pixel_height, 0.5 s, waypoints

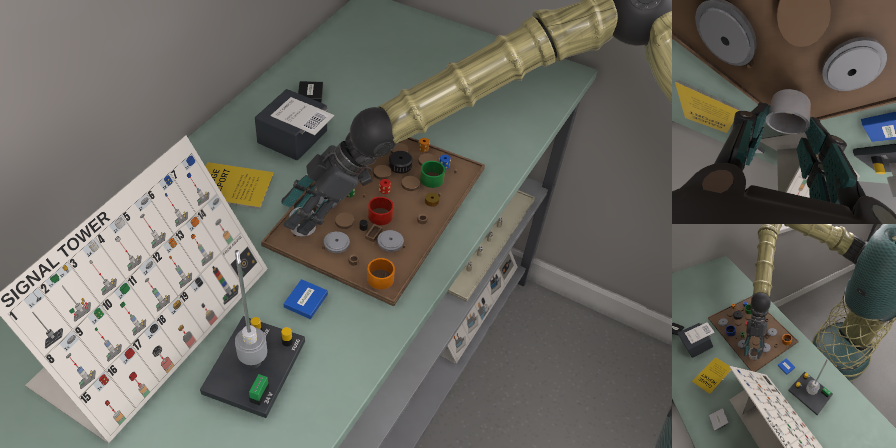R -75 1058 1000, -61 79 -8, 12 -1 -99, 49. Base. Camera 1122, 0 74 68, 100 0 0

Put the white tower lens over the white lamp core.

R289193157500512499491 B500500500
